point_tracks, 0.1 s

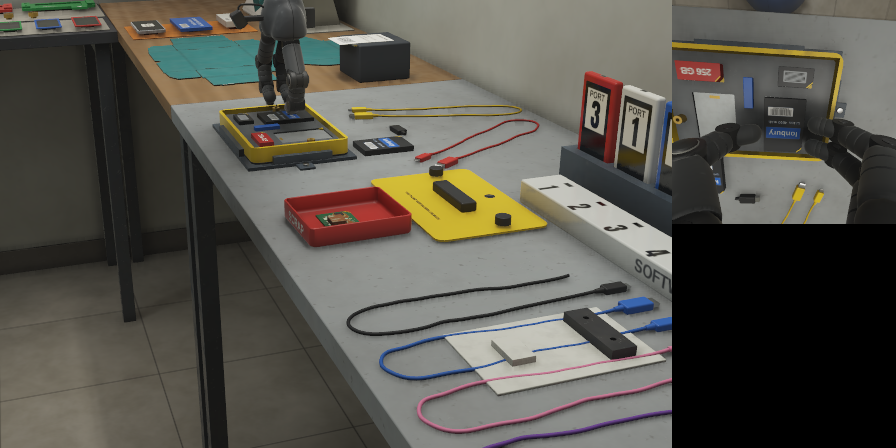R -82 -193 1495, 0 93 37, -32 -35 88, 54, tips 0 -39 163, 15 37 164, -15 37 164. Base. Camera 1278, -1 -93 -37
0: (282.8, 28.9, 1.451)
1: (290.6, 109.0, 1.463)
2: (278.0, 98.3, 1.528)
3: (0.000, -0.039, 0.163)
4: (0.015, 0.037, 0.164)
5: (-0.015, 0.037, 0.164)
base: (0.000, 0.000, 0.000)

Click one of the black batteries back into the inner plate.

0: (282.5, 30.7, 1.451)
1: (289.0, 109.7, 1.469)
2: (279.0, 101.1, 1.521)
3: (0.000, -0.029, 0.159)
4: (0.015, 0.028, 0.160)
5: (-0.015, 0.028, 0.160)
